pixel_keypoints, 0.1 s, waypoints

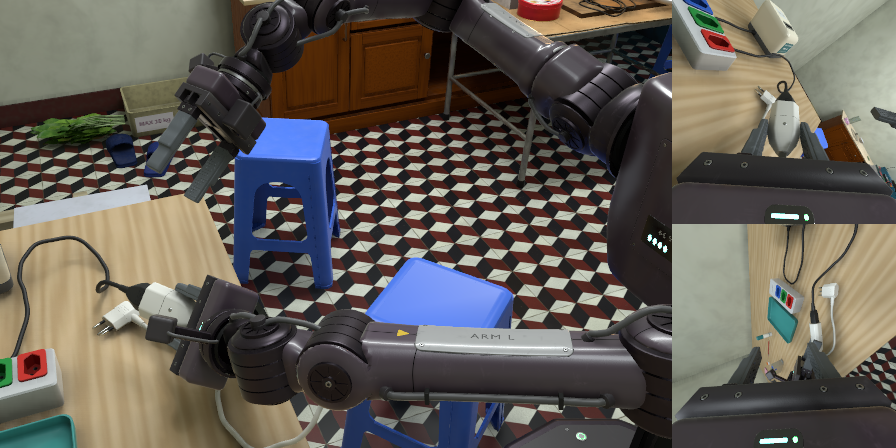R -186 -55 815, -52 84 -18, 38 42 82, 66. L -189 106 828, -60 -12 79, 35 -93 12, 44. Camera 655, 0 -81 -59

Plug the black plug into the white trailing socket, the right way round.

R399308499321403500362454500 L395648535354604534329658516
